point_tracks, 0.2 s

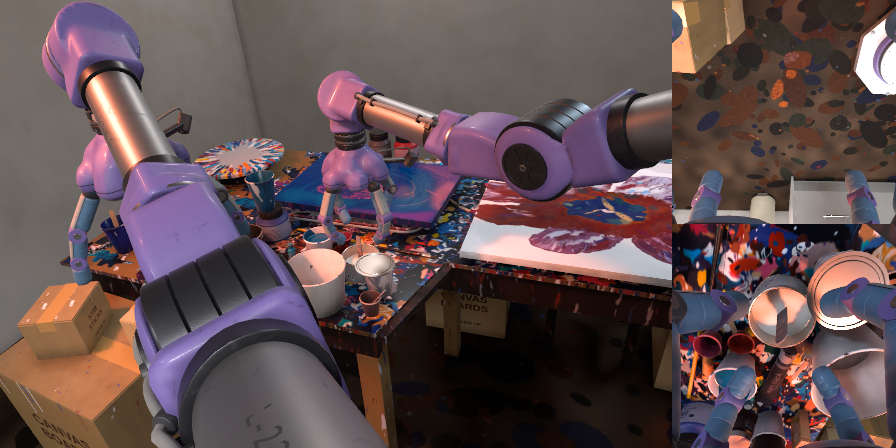R 53 4 1014, 13 85 51, -81 39 -44, 85, tips 0 -52 179, 53 0 179, 0 53 179, -53 0 179. L -240 35 686, 13 85 51, 92 -29 25, 195, tips 0 110 179, 110 0 179, 0 -110 179, -110 0 179. Camera 652, -13 -85 -51
0: (353.7, 172.4, 0.953)
1: (379.9, 214.9, 1.037)
2: (339.9, 234.9, 0.991)
3: (0.000, -0.052, 0.179)
4: (0.053, 0.000, 0.179)
5: (0.000, 0.053, 0.179)
6: (-0.053, 0.000, 0.179)
10: (135.1, 170.1, 0.625)
11: (238.7, 225.3, 0.713)
12: (83.1, 272.0, 0.659)
13: (0.000, 0.110, 0.179)
14: (0.110, 0.000, 0.179)
15: (0.000, -0.110, 0.179)
16: (-0.110, 0.000, 0.179)

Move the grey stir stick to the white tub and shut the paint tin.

0: (350.6, 179.1, 0.963)
1: (372.9, 222.3, 1.044)
2: (341.0, 238.4, 1.007)
3: (0.000, -0.040, 0.179)
4: (0.041, 0.000, 0.179)
5: (0.000, 0.041, 0.179)
6: (-0.041, 0.000, 0.179)
10: (134.9, 170.1, 0.625)
11: (238.6, 225.2, 0.713)
12: (83.0, 271.9, 0.659)
